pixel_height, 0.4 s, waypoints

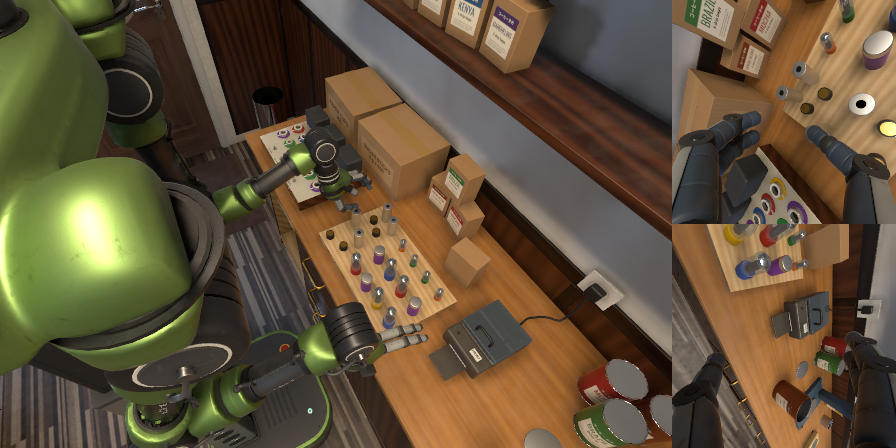R 106 789 240, 64 73 24, 69 -68 26, 126, tips 0 -75 146, 12 74 147, -12 74 147. L 55 817 700, 61 74 28, -47 62 -62, 51, tips 0 34 145, 12 -33 146, -12 -34 146. Base. Camera 996, -2 81 59, 100 2 0

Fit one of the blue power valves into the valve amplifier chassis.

R392349206i500500500m500500500 L375218174457465511500t500500500i500500500m500500500 B500500500
